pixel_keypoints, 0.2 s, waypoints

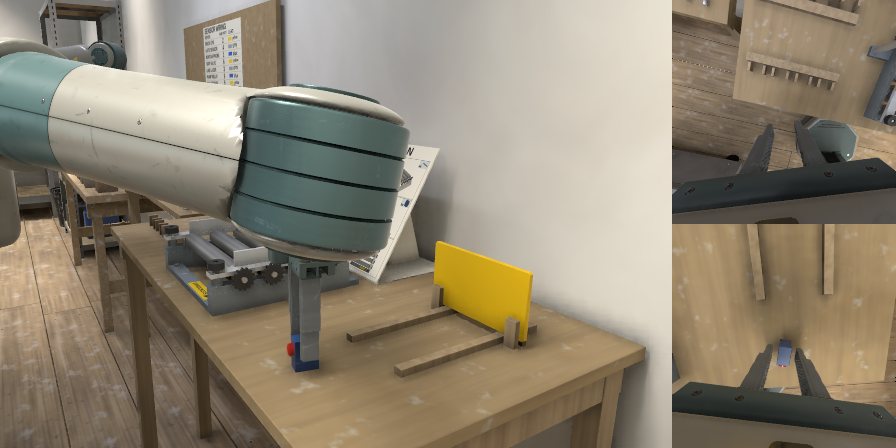R -44 165 735, 0 97 24, 33 23 -92, 41. L -544 -144 1319, 0 97 24, 80 15 -58, 38. Base. Camera 375, 1 -97 -24

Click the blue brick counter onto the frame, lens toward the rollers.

R467557501463665501475694501 L278339500 B500500500
